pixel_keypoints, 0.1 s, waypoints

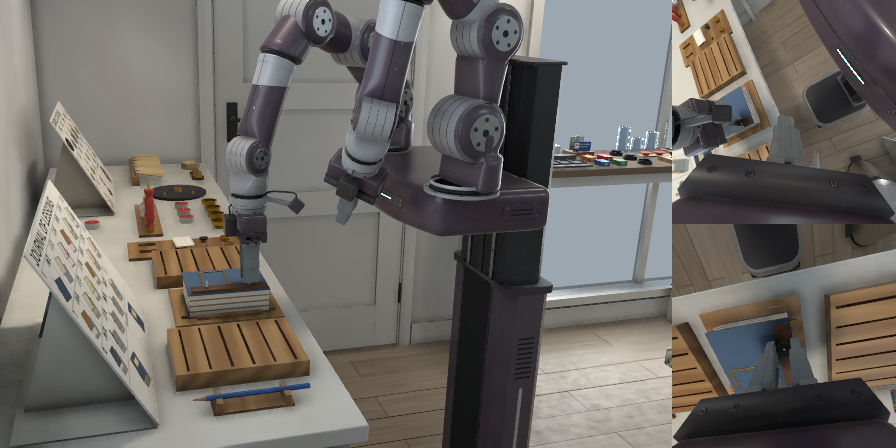R -162 92 1356, -3 96 28, 29 28 -92, 20. L 15 -17 1301, -21 67 71, 88 44 -16, 0. Base. Camera 1426, 3 -96 -28

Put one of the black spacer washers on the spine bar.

R413485501412572497414580505 L523412500513489500501480500 B500500500
